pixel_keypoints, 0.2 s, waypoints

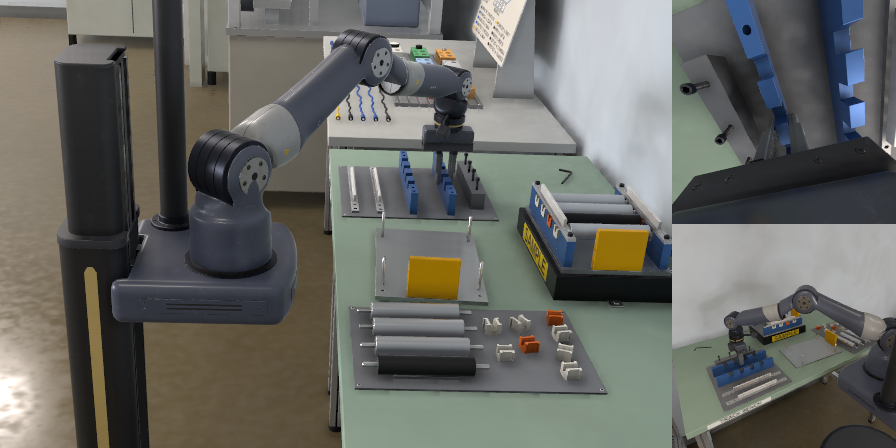R 247 -104 2073, -4 92 40, -100 -3 -4, 16. Base. Camera 756, 4 -92 -40

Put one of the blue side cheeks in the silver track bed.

R611349498611425498602424498 B500500500
